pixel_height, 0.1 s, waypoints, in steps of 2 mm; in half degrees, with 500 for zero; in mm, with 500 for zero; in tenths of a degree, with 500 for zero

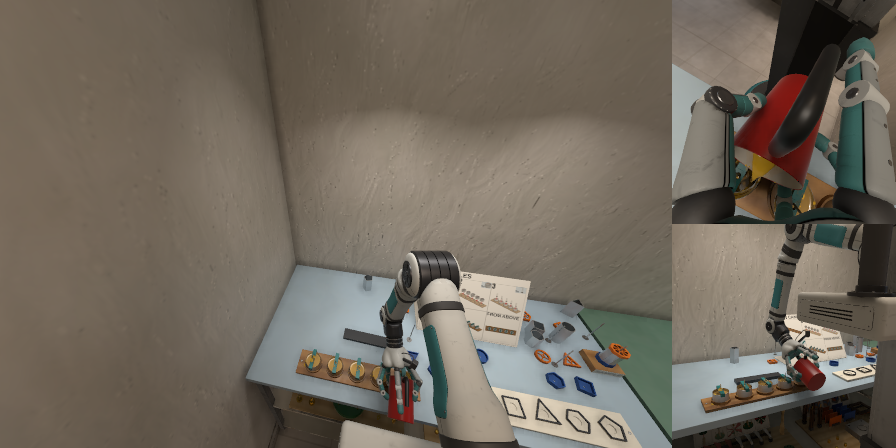R 220 919 272, 6 64 -77, -83 46 31, 76, tips 0 -46 146, 99 -33 140, 26 38 146, -27 39 146, -89 -29 145. Base. Camera 1854, 0 59 81, 100 0 0

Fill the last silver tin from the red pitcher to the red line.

R399392468498500500485t500526491i501500500m489480493r514479493l500500500 B500500500
